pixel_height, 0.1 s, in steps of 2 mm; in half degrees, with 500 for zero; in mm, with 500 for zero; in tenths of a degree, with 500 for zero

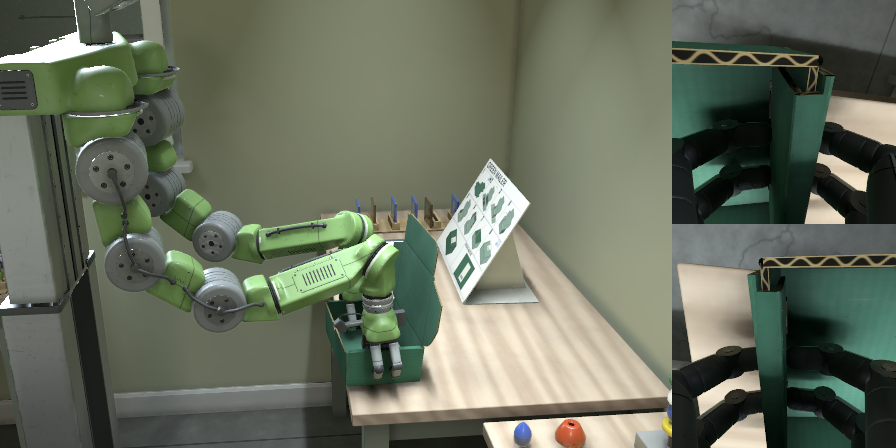R 80 791 1279, 6 100 -2, -19 4 98, 5, tips 18 -13 128, 18 8 126, -18 7 130, -18 -13 128. L 33 801 1513, 4 99 15, -20 -14 97, 6, tips 18 7 126, 18 -15 126, -18 -16 127, -18 5 130. Base. Camera 1599, -1 34 94, 100 2 0

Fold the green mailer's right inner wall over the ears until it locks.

R397371405500485499495t500510494i500489493m500480485r500517489 L356324401499486499494t500497498i500507497m500516492r500479484 B500500500
